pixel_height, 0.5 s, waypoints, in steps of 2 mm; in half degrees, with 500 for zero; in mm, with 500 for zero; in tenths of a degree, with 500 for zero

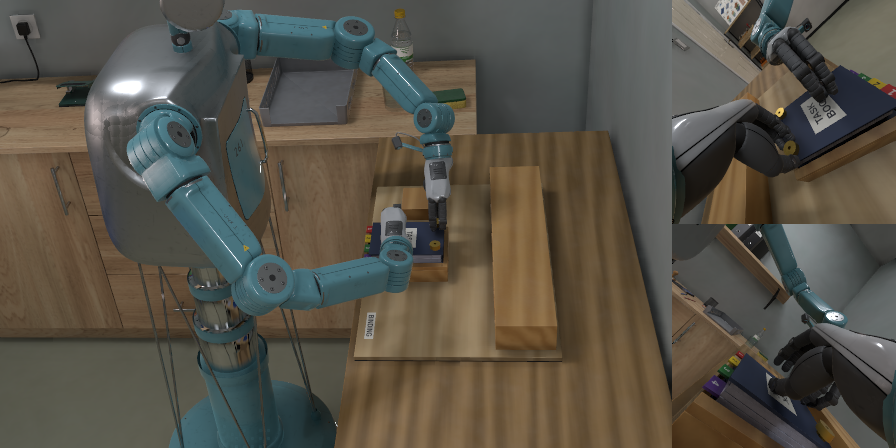R 5 1197 1639, 8 70 71, 7 -71 70, 20, tips 15 30 124, 24 64 126, 6 65 125. L 99 1205 1674, 1 100 1, -3 -1 100, 18, tips 15 -28 124, 25 -62 127, 6 -60 125. Base. Camera 2138, -6 58 81, 99 10 0

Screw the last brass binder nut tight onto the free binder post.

R394233467498500500522t499478502i500500500m500500500 L435219466499443501496t501497500i499496498m500500500 B500500500
